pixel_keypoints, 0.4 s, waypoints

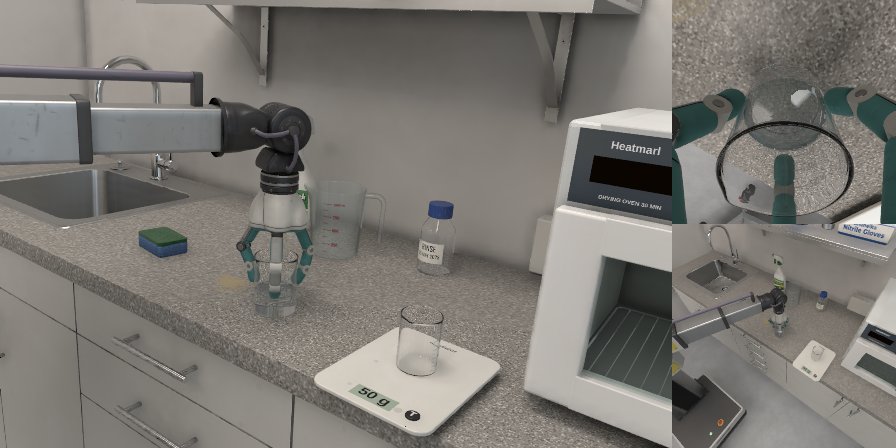R -98 90 956, -7 96 28, 90 18 -39, 63, tips 0 -39 146, 35 20 146, -34 20 146. Camera 420, 7 -96 -29

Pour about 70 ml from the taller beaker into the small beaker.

R442465496421565493457579499t500521493i472484489m527485489
